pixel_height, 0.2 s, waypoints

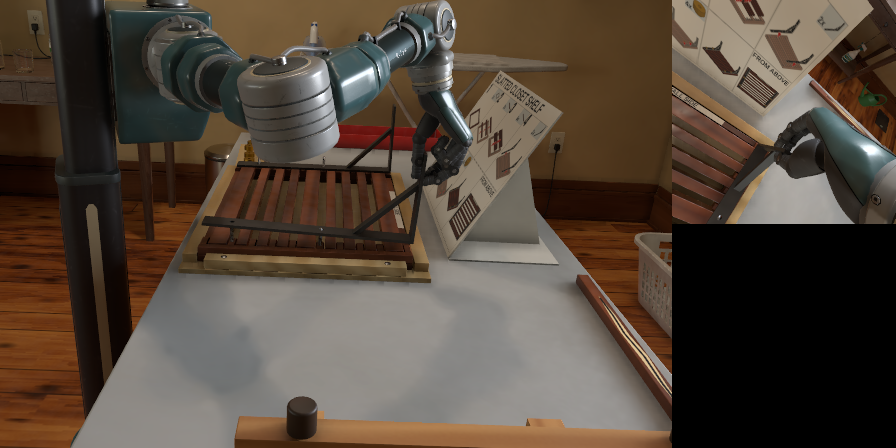R 150 300 962, -38 92 -1, 92 38 4, 1, tips 15 39 124, 23 55 125, 6 55 125, -10 43 56, -22 42 51. Base. Camera 464, 2 38 93, 100 -5 0

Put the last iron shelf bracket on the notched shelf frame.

R417176159500500497499t505538478i496480490m499479487r500499500l501500500 B500500500
